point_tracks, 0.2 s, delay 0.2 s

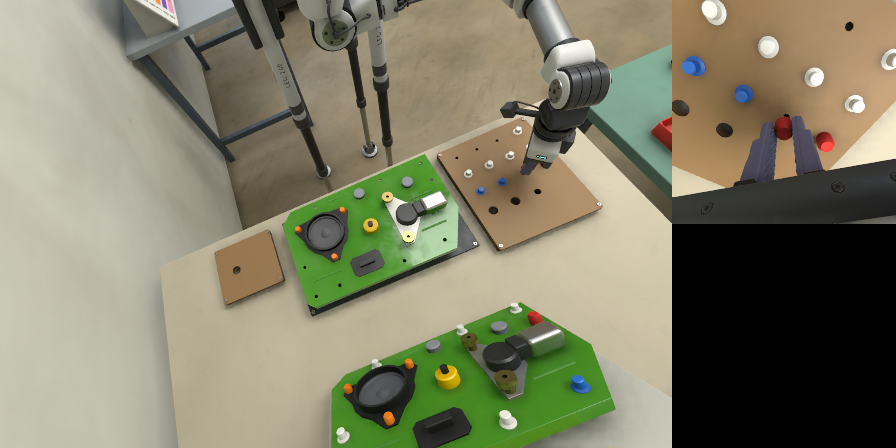R 437 -134 703, 19 40 90, 41 -86 29, 18. Base. Camera 705, -20 -39 -90
0: (549.7, 128.6, 0.595)
1: (525.2, 170.7, 0.697)
2: (529.0, 157.2, 0.708)
base: (0.000, 0.000, 0.000)

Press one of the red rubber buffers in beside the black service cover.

0: (529.1, 131.5, 0.549)
1: (507.0, 172.7, 0.654)
2: (509.4, 164.9, 0.660)
